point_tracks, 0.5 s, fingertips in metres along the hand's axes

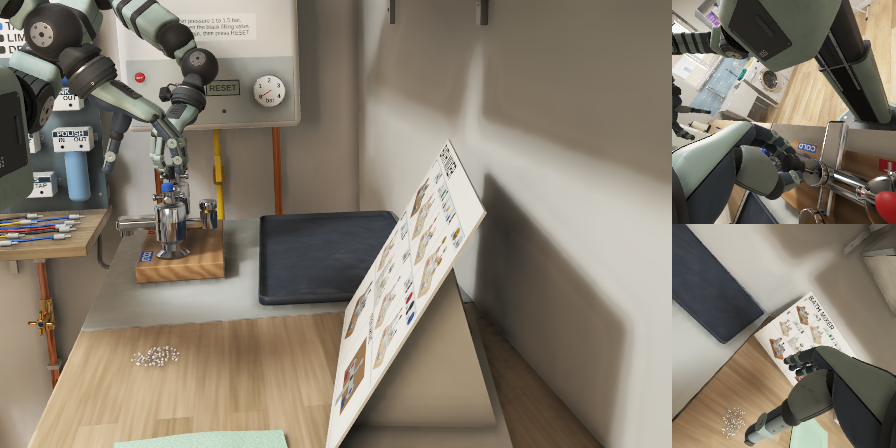R -256 -78 1017, 2 97 26, 100 -2 -1, 81, tips 13 -10 103, 18 89 104, 3 90 105, -11 90 102. L -308 -104 1405, 1 96 27, 41 -25 88, 17, tips 11 -24 104, 20 -53 105, 5 -54 104, -8 -36 47. Base. Camera 433, -2 -97 -26
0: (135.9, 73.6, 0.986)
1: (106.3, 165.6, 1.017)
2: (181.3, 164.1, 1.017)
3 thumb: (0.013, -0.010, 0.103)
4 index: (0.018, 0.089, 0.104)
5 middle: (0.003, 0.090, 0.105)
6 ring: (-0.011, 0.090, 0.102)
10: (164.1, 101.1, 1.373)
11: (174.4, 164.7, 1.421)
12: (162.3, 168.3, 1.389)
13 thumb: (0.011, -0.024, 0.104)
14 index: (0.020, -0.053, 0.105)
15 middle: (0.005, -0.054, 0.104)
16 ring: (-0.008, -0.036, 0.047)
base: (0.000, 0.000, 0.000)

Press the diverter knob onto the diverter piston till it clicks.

0: (137.3, 73.7, 0.987)
1: (107.5, 165.5, 1.018)
2: (182.6, 164.2, 1.017)
10: (165.4, 101.4, 1.374)
11: (175.4, 164.8, 1.424)
12: (162.8, 168.6, 1.390)
13 thumb: (0.011, -0.023, 0.104)
14 index: (0.020, -0.054, 0.105)
15 middle: (0.006, -0.055, 0.105)
